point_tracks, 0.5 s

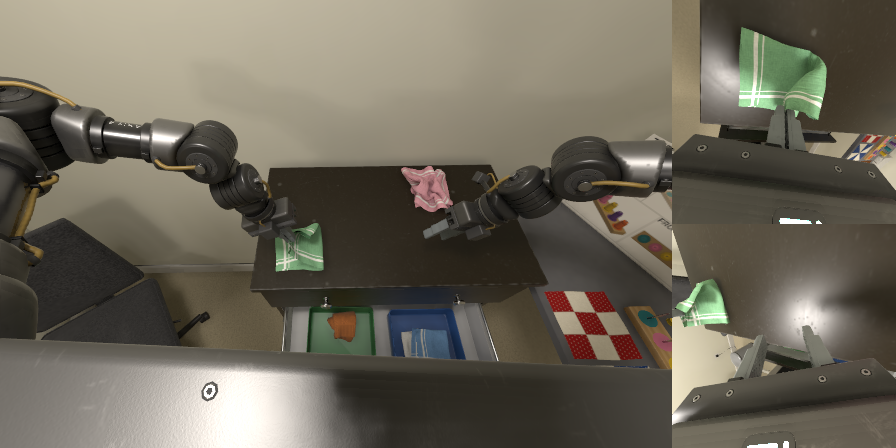R 247 25 627, -49 39 78, 86 8 50, 50. L -117 32 647, 31 49 82, 94 -27 -20, 2. Base. Camera 1051, 0 -54 -84
0: (482.4, 212.2, 0.533)
1: (426.5, 232.2, 0.609)
2: (445.8, 234.0, 0.644)
10: (262.6, 210.8, 0.549)
11: (292.3, 234.7, 0.645)
12: (284.5, 237.0, 0.650)
base: (0.000, 0.000, 0.000)

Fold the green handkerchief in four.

0: (482.6, 212.3, 0.533)
1: (426.7, 232.3, 0.609)
2: (446.0, 234.1, 0.644)
10: (241.7, 227.4, 0.593)
11: (279.8, 244.3, 0.680)
12: (273.9, 246.9, 0.688)
